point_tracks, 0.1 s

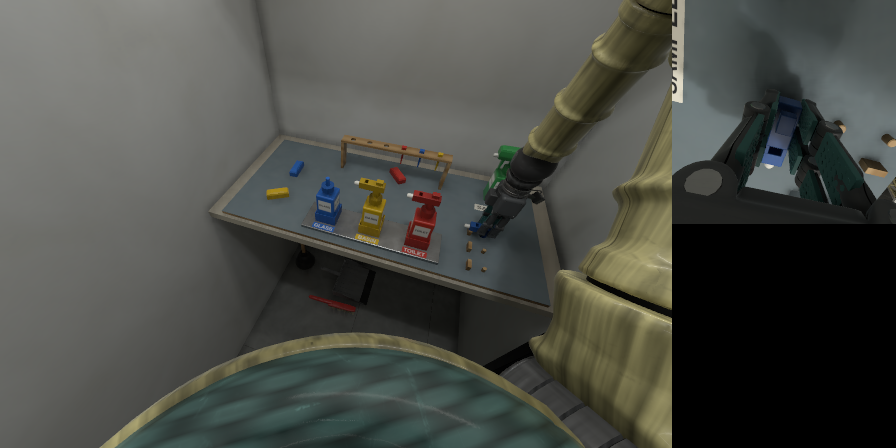R 450 10 770, 0 65 76, -34 71 -61, 21. Camera 643, 0 -65 -76
0: (507.6, 197.0, 0.679)
1: (486.9, 221.5, 0.783)
2: (487.1, 231.6, 0.758)

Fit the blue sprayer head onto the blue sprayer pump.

0: (510.2, 194.0, 0.670)
1: (489.0, 221.7, 0.767)
2: (489.1, 226.7, 0.755)
